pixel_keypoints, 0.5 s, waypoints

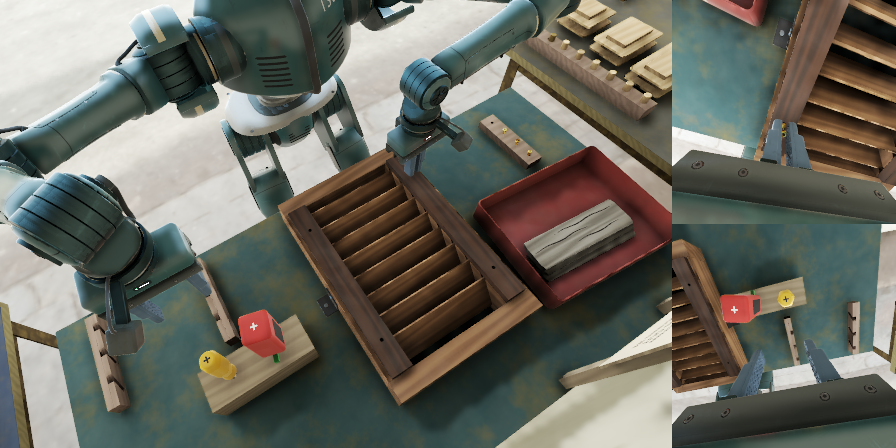R -202 97 500, 8 48 87, -85 48 -19, 56. L 155 -115 784, 8 49 87, -80 55 -23, 8. Base. Camera 743, -8 -49 -87

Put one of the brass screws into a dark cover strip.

R293554501370588501316634500 L580356509571421510578414507 B500500500
